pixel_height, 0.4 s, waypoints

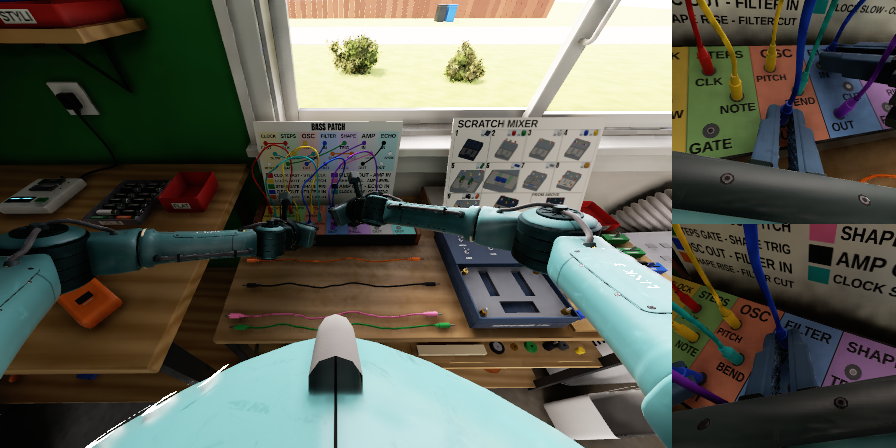R -4 482 533, -47 58 67, 82 0 58, 9. L -79 484 463, 27 58 77, 94 1 -33, 9. Base. Head 0 46. Camera 560, 0 72 70, 100 0 0

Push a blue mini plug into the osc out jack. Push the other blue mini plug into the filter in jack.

R334213061498500498491 L308229059497500501491 B500500500 E500499
